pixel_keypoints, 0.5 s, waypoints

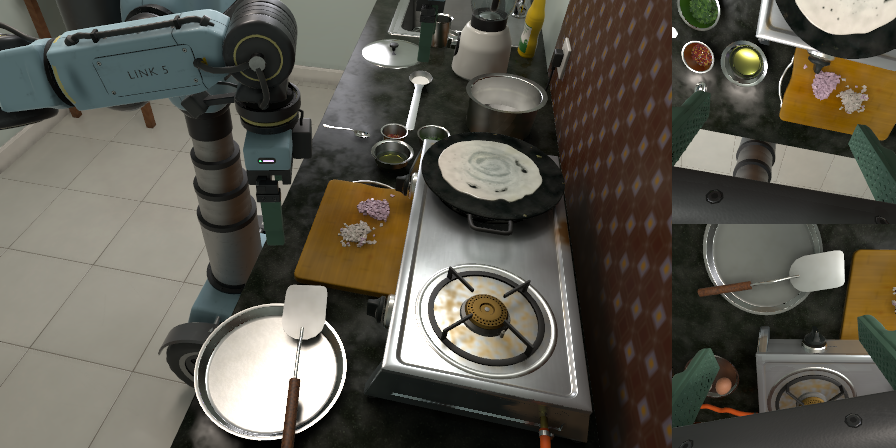R -72 -28 641, 0 72 70, -1 -70 72, 110. L 171 -343 950, 0 72 70, -23 68 -70, 110. Camera 774, 0 -72 -70

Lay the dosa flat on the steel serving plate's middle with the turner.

R408475596441618604397528568 L598133500
